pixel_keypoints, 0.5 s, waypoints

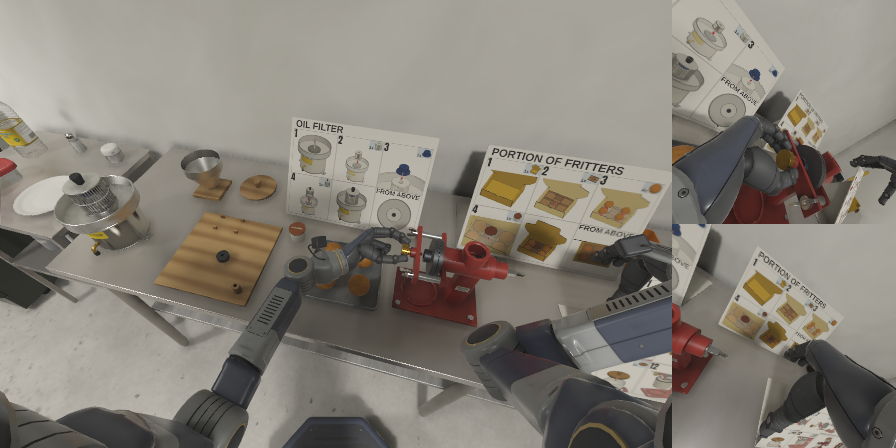R 476 104 507, 0 64 76, 42 -69 59, 96, tips 15 -12 123, 21 106 124, 4 106 125, -13 107 122, -28 104 102. L 151 59 648, 97 20 -16, -25 75 -62, 28, tips 17 -25 124, 24 -67 124, 5 -70 125, -9 -41 59, -22 -39 53. Base. Head 0 50. Camera 1527, 0 -64 -77

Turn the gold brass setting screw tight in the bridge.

R826526501t500500500 L514520504566539484566533521t499502500i500498501m501500500r500500504l500500505 B500500500
